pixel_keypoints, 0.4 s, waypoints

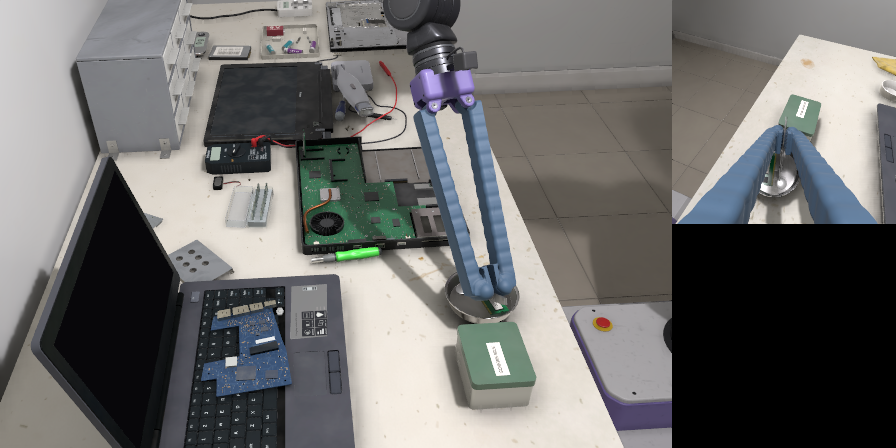R 214 80 962, 22 97 -6, -95 20 -22, 2. Camera 748, -2 -78 -62

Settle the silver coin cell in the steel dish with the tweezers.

R633471485666586505657593503
